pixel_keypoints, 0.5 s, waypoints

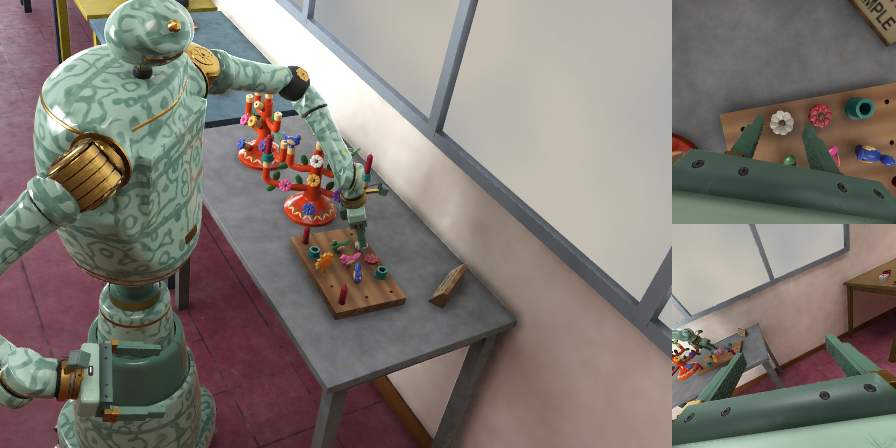R -302 261 1188, 90 11 42, 23 71 -67, 110. L 74 34 2017, 19 77 61, 3 62 -79, 54. Base. Camera 2112, 15 -78 -61

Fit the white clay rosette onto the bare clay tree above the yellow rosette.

R245729500 L516479509525540509522515509 B500500500
